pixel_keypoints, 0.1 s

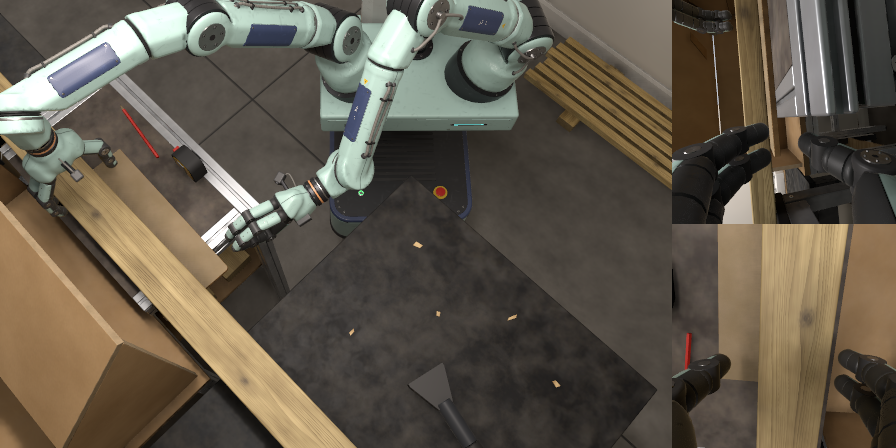R -524 -85 1249, 1 34 94, -71 67 -23, 116, tips 0 -70 177, 15 68 178, -15 68 178. L -202 35 1297, -84 55 3, 18 21 96, 30, tips 0 27 177, 15 -25 178, -15 -25 178. Camera 2164, -1 -34 -94

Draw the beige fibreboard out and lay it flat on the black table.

R222412513271419511222479512t500502500i500499500m500499500 L443488496400538499392531494t500500500i500500500m500500500
